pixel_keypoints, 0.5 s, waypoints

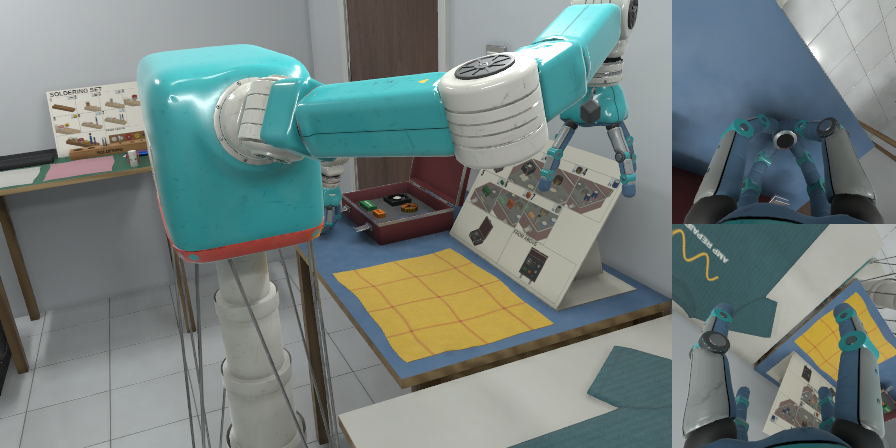R 352 -69 836, 7 93 37, -34 -33 88, 126, tips 0 -73 123, 72 0 123, 0 72 123, -72 0 123. L -40 8 1591, -15 88 45, -93 4 -38, 20, tips 0 17 122, 17 0 122, 0 -17 123, -17 0 122. Base. Camera 620, -7 -92 -37

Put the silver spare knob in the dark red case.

R757296500 L492410486481474486490473484t500490495i486500493m500514493r515500493 B500500500
